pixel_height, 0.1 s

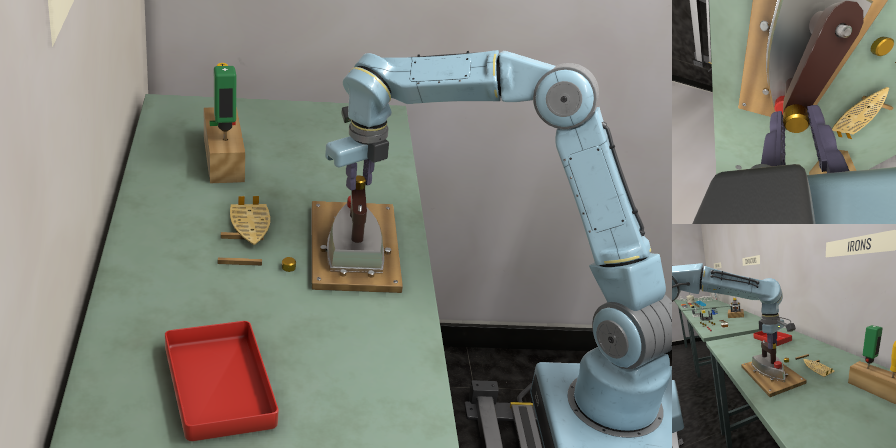R 115 1025 1661, 1 100 1, -83 1 -55, 24. Base. Camera 1165, 3 56 83, 100 -6 0

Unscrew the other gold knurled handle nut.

R362178139500485500476
